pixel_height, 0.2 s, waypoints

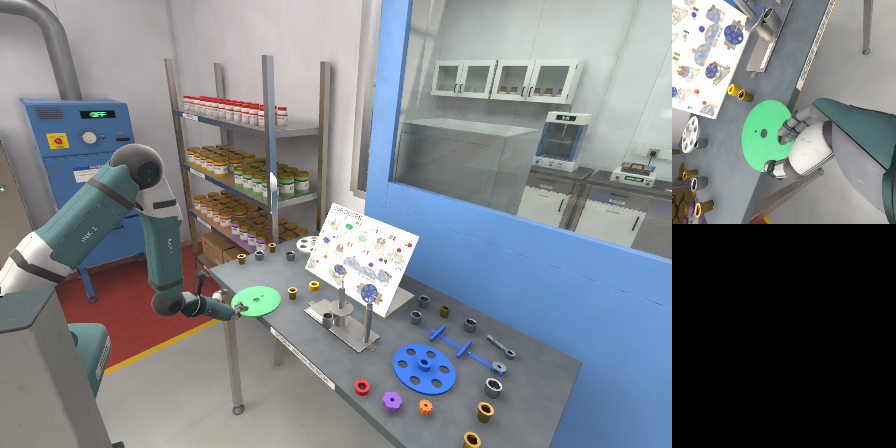R -311 661 862, 4 27 96, 73 65 -21, 44, tips 15 17 124, 21 76 125, 4 76 125. Base. Camera 729, 2 40 92, 100 -5 0

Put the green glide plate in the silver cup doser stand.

R227300059527530540501t500500500i500501500m500500500 B500500500
